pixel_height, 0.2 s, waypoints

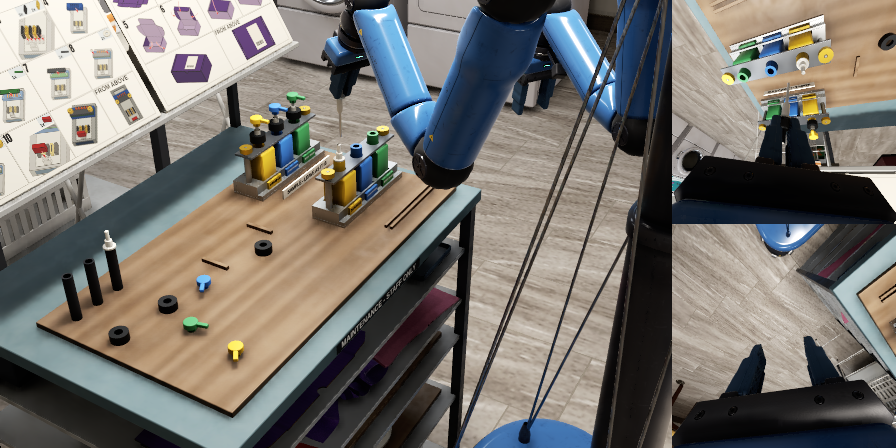R 387 776 1670, -6 99 15, -92 1 -40, 53. L -11 671 1538, -23 90 36, -85 0 -53, 12. Base. Camera 941, -2 54 84, 100 3 0

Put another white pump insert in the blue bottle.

R529103165 L353091254501507501496 B500500500
